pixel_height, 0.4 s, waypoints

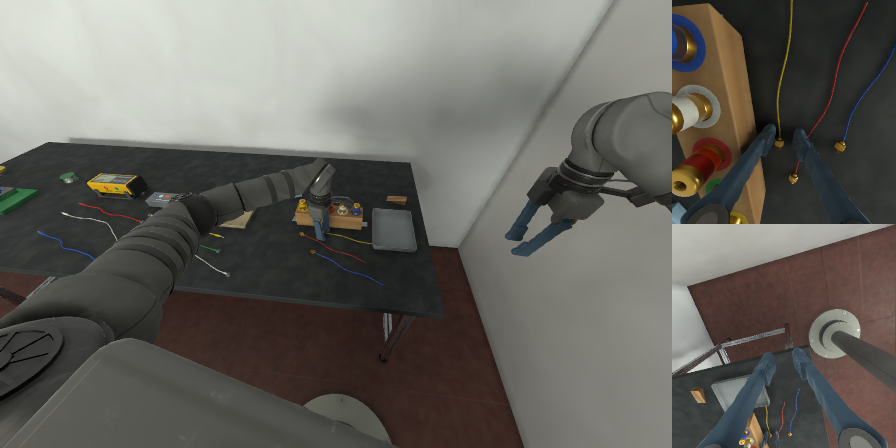R 405 384 316, 0 100 0, -20 0 -98, 28. L -47 613 552, 0 100 1, -35 1 -94, 27. Camera 628, 0 72 70, 100 0 0

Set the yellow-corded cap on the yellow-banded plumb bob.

R518241244500502500500 L322232013499500500473
